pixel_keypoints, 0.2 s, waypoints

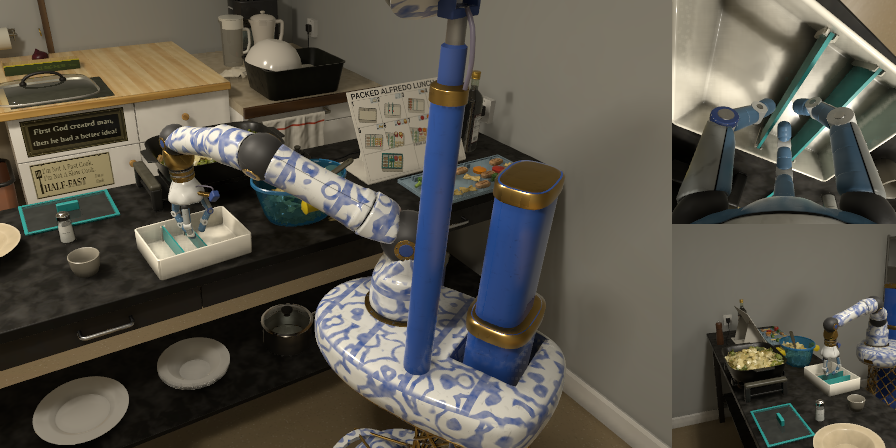R -370 14 1570, 5 86 51, -84 32 -45, 24, tips 0 -20 147, 17 10 147, -17 10 146. Base. Camera 1690, 2 -87 -50

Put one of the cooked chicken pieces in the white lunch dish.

R352421488367483486353488490i500500500m501500500
